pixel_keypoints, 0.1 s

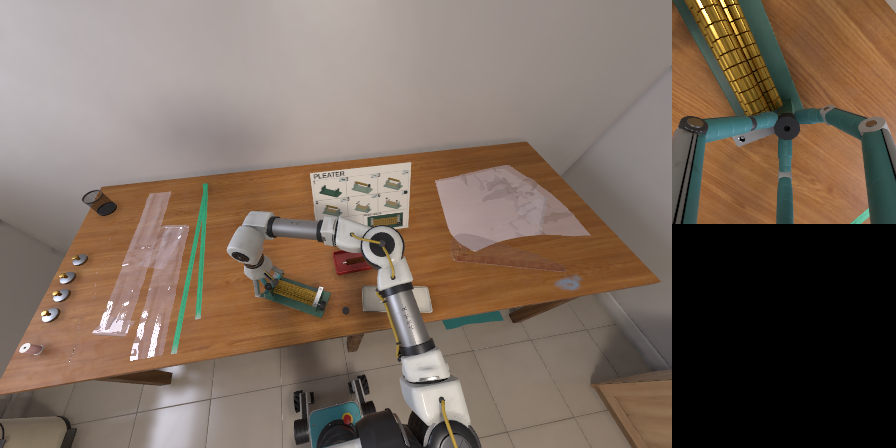R -242 224 902, -1 57 82, -95 26 -19, 19, tips 0 -13 198, 16 9 199, -13 9 199. Camera 1762, 0 -58 -82

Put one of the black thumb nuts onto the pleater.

R425570501437588500429593502t500499500i501500501m499500501
